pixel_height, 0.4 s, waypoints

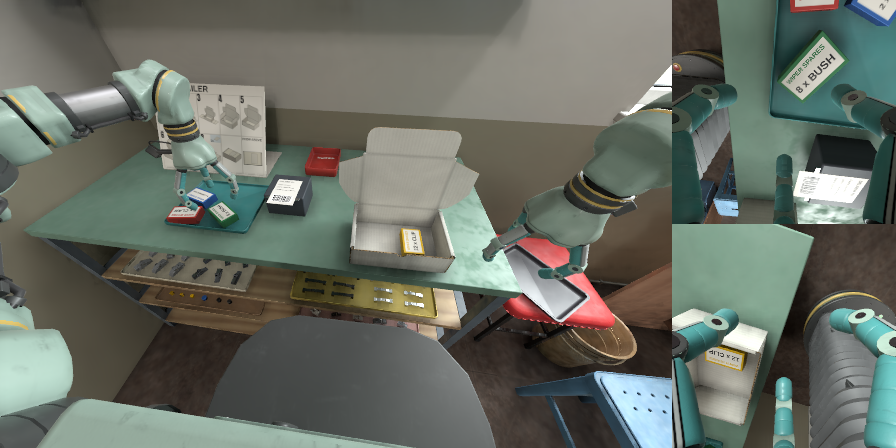R 341 342 254, 2 99 14, -37 14 -92, 89, tips 0 -52 147, 45 26 146, -45 26 147. L -323 368 460, 0 100 -5, -48 4 88, 92, tips 0 54 147, 46 -27 147, -47 -27 147. Base. Head 7 46. Camera 491, 0 72 69, 100 0 0

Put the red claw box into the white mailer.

R515251149500500500501t500500500i500501500m500501500 L173193113505545498500t500499500i500500500m500500500 B500500500
